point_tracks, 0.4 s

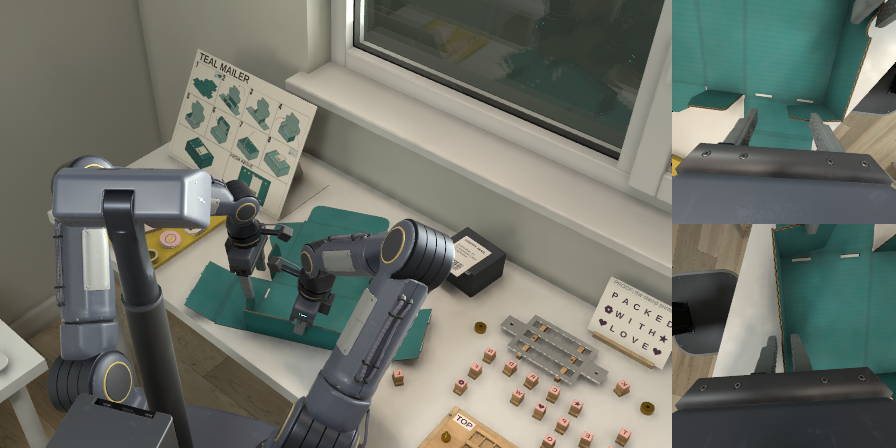R -71 206 1684, -22 65 73, 28 -68 68, 19. L -175 119 1757, 8 73 68, -25 67 -70, 71. Base. Camera 1343, 0 -75 -66
0: (312.1, 288.7, 1.596)
1: (297.8, 330.0, 1.671)
2: (303.5, 315.8, 1.697)
10: (245.4, 238.2, 1.676)
11: (247.0, 293.5, 1.726)
12: (260.4, 263.2, 1.789)
base: (0.000, 0.000, 0.000)

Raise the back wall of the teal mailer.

0: (312.6, 293.8, 1.608)
1: (299.1, 332.6, 1.686)
2: (303.2, 322.5, 1.705)
10: (245.1, 240.4, 1.678)
11: (246.8, 295.5, 1.728)
12: (260.2, 264.9, 1.791)
